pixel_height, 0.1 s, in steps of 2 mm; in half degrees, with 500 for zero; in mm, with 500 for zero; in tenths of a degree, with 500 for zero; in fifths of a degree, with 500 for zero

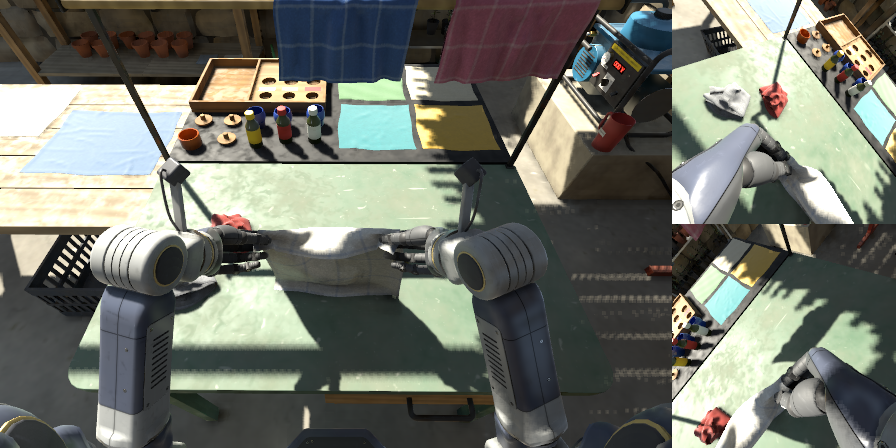R 92 467 330, -74 53 40, 67 59 45, 0, tips 15 42 124, 22 51 126, 6 47 125, -13 47 122, -28 49 109. L -126 468 331, 75 53 40, 67 -60 -45, 0, tips 14 -47 124, 22 -54 127, 3 -51 126, -13 -47 121, -28 -49 109. Base. Head 0 52. Camera 1495, 0 79 61, 100 0 0

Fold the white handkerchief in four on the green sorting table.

R387243505495501500500t505534481i497479490m499491495r500500500l500501500 L264242504495500500500t505463480i497522489m502512494r500500500l500499500 B500500500
